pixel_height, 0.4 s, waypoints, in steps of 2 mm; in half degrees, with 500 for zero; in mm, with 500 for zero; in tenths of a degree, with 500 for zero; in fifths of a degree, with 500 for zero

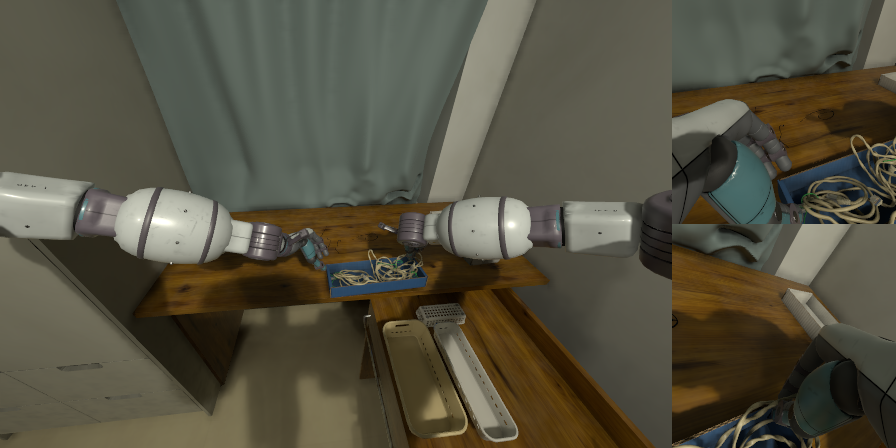R 290 592 627, 5 100 7, 66 -8 75, 0, tips 24 55 152, 24 77 155, 9 56 78. L -44 523 539, 53 85 2, 2 0 -100, 41, tips 21 -27 153, 30 -88 154, 6 -89 154. Base. Head 0 36. Camera 751, 0 58 82, 100 0 0

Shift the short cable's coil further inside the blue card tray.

R412261064492501503500t498509497i502488497m500500501 L322260110500501499499t500500500i500499500m500500500 B499500500
